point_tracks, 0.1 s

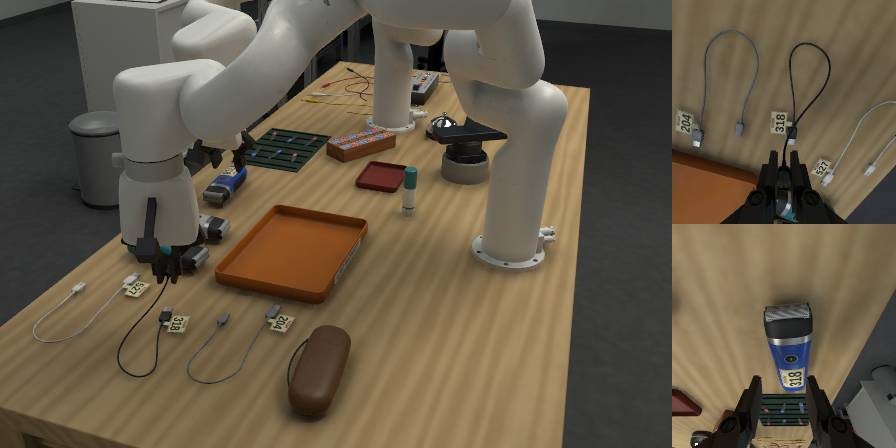R -216 -132 1394, 11 68 73, -94 -18 31, 45. L -241 57 1001, -2 86 51, -100 1 -4, 12. Camera 632, 2 -88 -47
0: (211.8, 108.6, 1.307)
1: (240.8, 159.1, 1.385)
2: (211.9, 154.2, 1.404)
10: (156.5, 188.7, 0.940)
11: (154.5, 263.3, 1.000)
12: (177.2, 263.2, 1.002)

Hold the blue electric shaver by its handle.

0: (210.7, 108.1, 1.310)
1: (245.5, 158.6, 1.387)
2: (202.1, 153.0, 1.409)
10: (156.5, 188.7, 0.940)
11: (158.8, 263.3, 1.000)
12: (172.9, 263.2, 1.001)
